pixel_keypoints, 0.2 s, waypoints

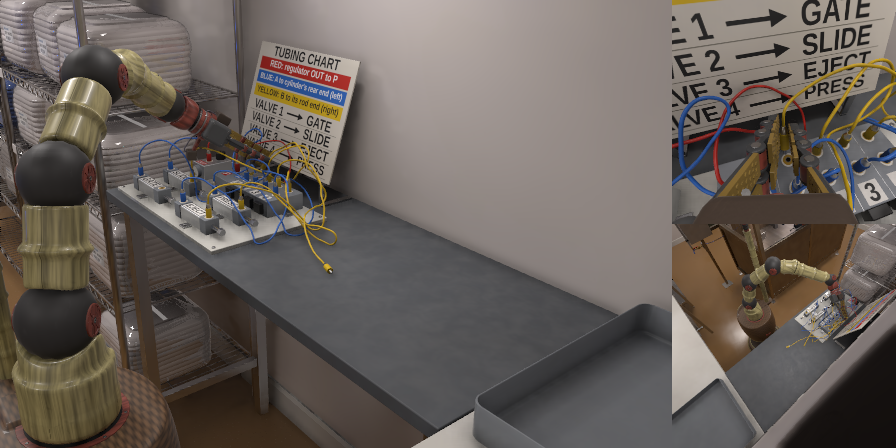R -188 -169 1771, 75 40 53, 40 36 -84, 11. Camera 635, 0 -92 -39

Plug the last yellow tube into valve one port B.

R387367499425399497428402501
